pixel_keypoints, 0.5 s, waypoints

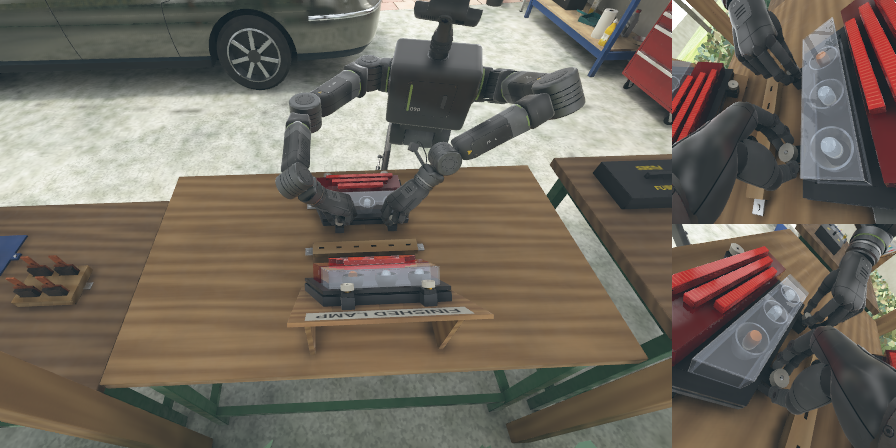R 11 -12 959, 6 62 78, 98 -17 6, 20, tips 15 27 125, 25 61 126, 7 63 126, -10 40 66, -22 39 59. L 172 -19 963, -4 65 76, 89 -32 32, 21, tips 16 -29 124, 24 -65 125, 6 -65 125, -10 -40 66, -21 -39 60. Base. Camera 783, -1 -63 -77

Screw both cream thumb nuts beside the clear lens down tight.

R500450500499493501506492500t505542481i496481492m499482490r500500495l501500497 L565445500559488497554491503t504463483i496518493m499517492r500500497l501500497 B500500500
